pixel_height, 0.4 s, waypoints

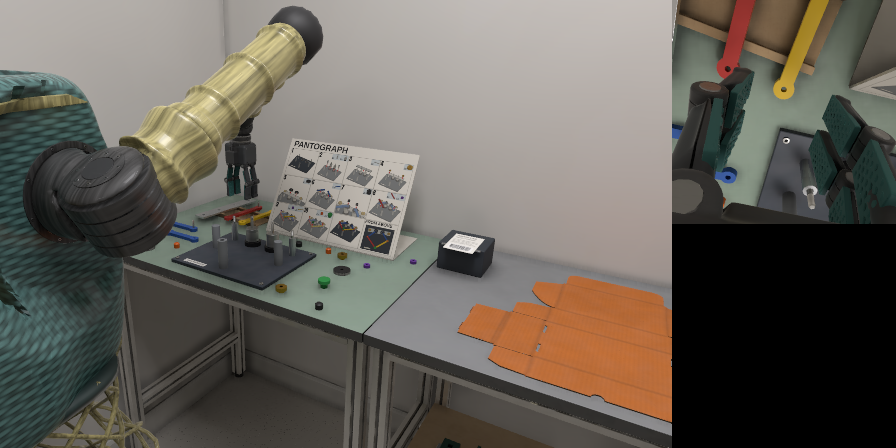R -274 445 1497, 0 100 -1, 85 -1 -53, 56. Base. Camera 563, 1 34 94, 100 -3 0

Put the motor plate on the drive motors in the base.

R226192072501509500500
